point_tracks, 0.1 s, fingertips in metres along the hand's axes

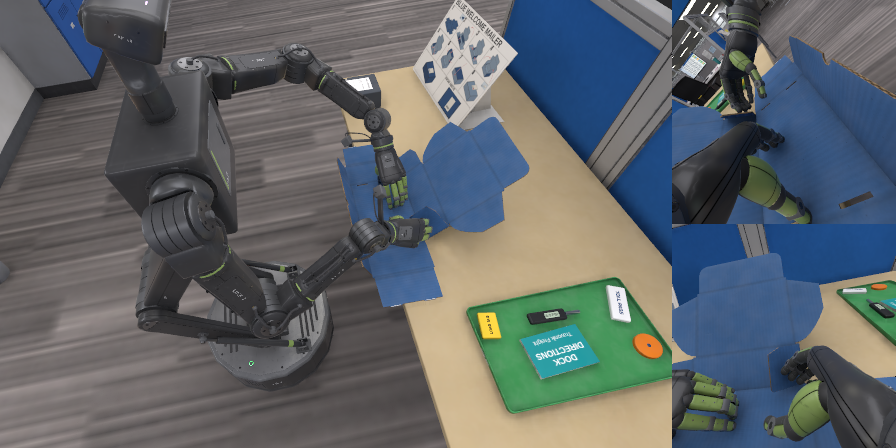R 199 -9 1004, 12 -17 98, 99 11 -11, 60, tips 15 9 125, 20 85 125, 4 84 125, -12 85 122, -26 84 111. L 158 -99 1131, 14 58 80, -24 -76 60, 96, tips 17 9 124, 21 -102 125, 5 -102 125, -13 -104 122, -28 -101 104. Base. Camera 1664, -7 -58 -81
0: (410.2, 227.7, 0.886)
1: (392.2, 218.4, 1.008)
2: (421.4, 221.5, 0.999)
3 thumb: (0.015, 0.009, 0.125)
4 index: (0.020, 0.085, 0.125)
5 middle: (0.004, 0.084, 0.125)
6 ring: (-0.012, 0.085, 0.122)
7 little: (-0.026, 0.084, 0.111)
10: (384.2, 164.0, 1.035)
11: (379.7, 178.6, 1.165)
12: (391.7, 205.0, 1.096)
13 thumb: (0.017, 0.009, 0.124)
14 index: (0.021, -0.102, 0.125)
15 middle: (0.005, -0.102, 0.125)
16 ring: (-0.013, -0.104, 0.122)
17 little: (-0.028, -0.101, 0.104)
base: (0.000, 0.000, 0.000)

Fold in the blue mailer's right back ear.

0: (408.4, 235.3, 0.856)
1: (392.6, 221.8, 0.977)
2: (422.4, 228.8, 0.966)
3 thumb: (0.015, 0.010, 0.125)
4 index: (0.020, 0.085, 0.126)
7 little: (-0.027, 0.087, 0.110)
10: (383.6, 166.7, 1.047)
11: (378.9, 180.4, 1.178)
12: (390.6, 206.9, 1.110)
13 thumb: (0.015, 0.008, 0.124)
14 index: (0.021, -0.102, 0.126)
15 middle: (0.004, -0.102, 0.126)
17 little: (-0.028, -0.103, 0.104)
